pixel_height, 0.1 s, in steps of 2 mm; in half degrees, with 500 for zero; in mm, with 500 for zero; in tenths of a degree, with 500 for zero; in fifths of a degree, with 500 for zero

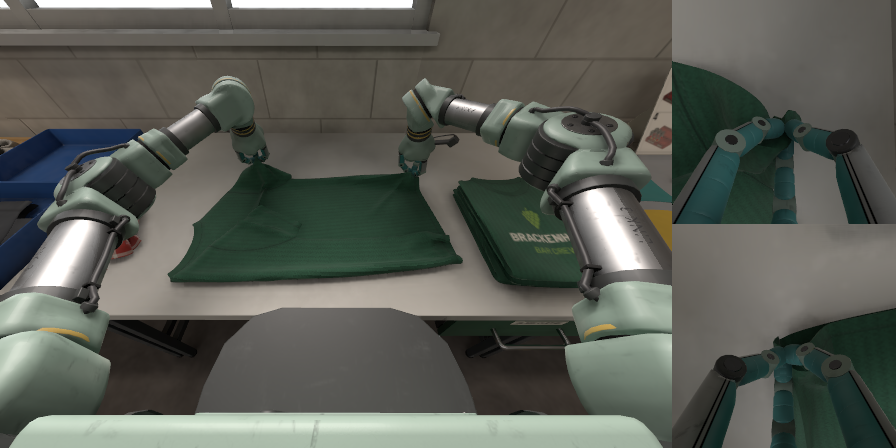R 244 422 591, 21 94 27, -58 34 -74, 0, tips 0 -4 146, 6 3 146, -6 3 147. L -251 393 617, -14 87 47, -25 -49 84, 2, tips 0 9 147, 8 -3 147, -7 -3 147. Base. Head 0 49. Camera 1297, 0 75 66, 100 0 0

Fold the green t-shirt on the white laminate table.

R412169437500500500551t500531475i462478460m538478458 L255156452500500500548t500466473i460522459m539521458 B500500500
